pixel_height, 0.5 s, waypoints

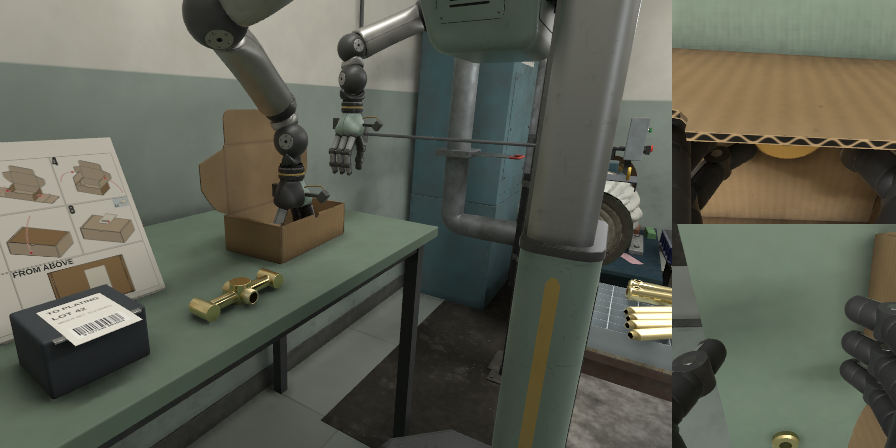R 45 172 1187, 0 100 0, -53 0 -85, 75, tips 0 -47 145, 23 45 147, 0 45 146, -23 45 146. L -97 315 943, 1 100 0, -53 0 -84, 54, tips 0 39 145, 23 -22 147, 0 -33 146, -23 -24 146. Base. Camera 336, 1 28 96, 100 -2 0

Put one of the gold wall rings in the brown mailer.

R350165164500500500499t500501500i500500500m500501500 L291238025499500500516t500509500i500486500m500490500r500486500 B500500500
